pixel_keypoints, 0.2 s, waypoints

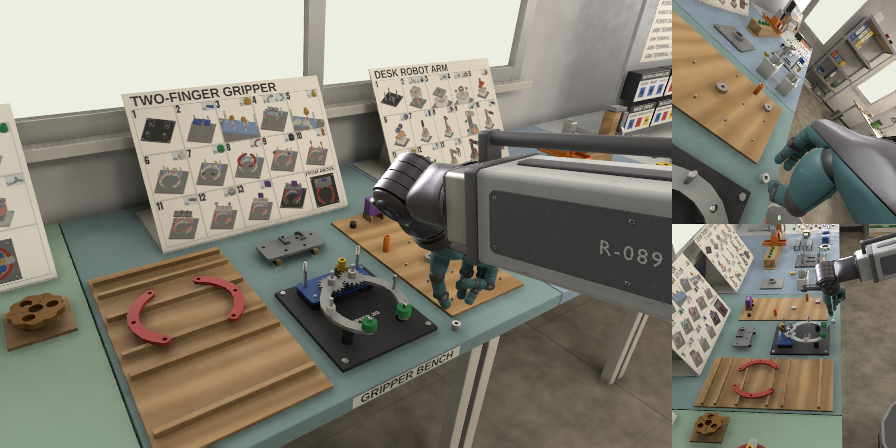R 183 111 767, 1 91 40, 88 -20 42, 22, tips 15 29 122, 24 65 123, 6 66 122, -9 31 77, -18 32 70. Base. Camera 510, 5 -88 -48

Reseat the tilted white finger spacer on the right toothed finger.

R632516498608624506633614504t500499501i500501500m500501500r500500501l500500501 B500500500
